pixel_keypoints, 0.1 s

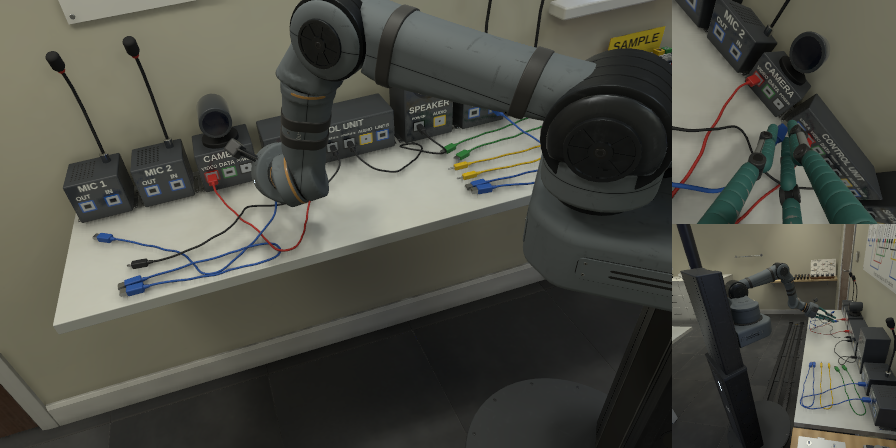R -139 -111 1017, -30 -14 94, -26 -94 -22, 19. Base. Camera 1389, -11 -77 -63

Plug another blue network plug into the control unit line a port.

R455431521450434520447414523 B500500500
